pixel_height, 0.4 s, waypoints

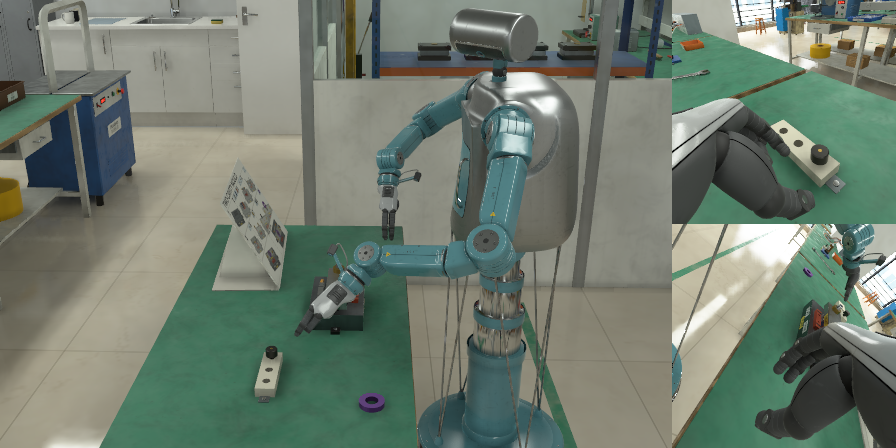R 150 880 2105, 0 100 -2, -19 -2 -98, 44, tips 15 17 125, 24 76 126, 7 77 126. L -85 887 1556, -56 80 21, 37 1 93, 30, tips 16 -13 124, 16 -73 125, 6 -43 73. Base. Camera 983, 0 38 93, 100 1 0

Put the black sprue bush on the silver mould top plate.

R389231104500500501501t500500500i500500500m500500500 L286340074508494521494t500496500i500503500m500500500 B500500500
